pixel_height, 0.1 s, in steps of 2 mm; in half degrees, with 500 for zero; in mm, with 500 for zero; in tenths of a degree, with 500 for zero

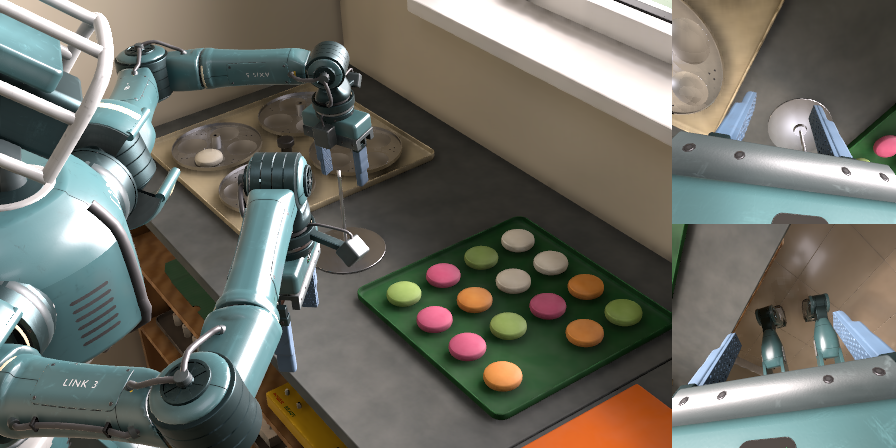R -118 830 1025, 0 100 0, -19 0 -98, 110. L -71 966 1604, 4 100 7, 80 1 -60, 64. Base. Camera 1824, -5 55 83, 100 9 0

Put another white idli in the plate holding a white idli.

R297328497 L368179430499507501500 B500500500
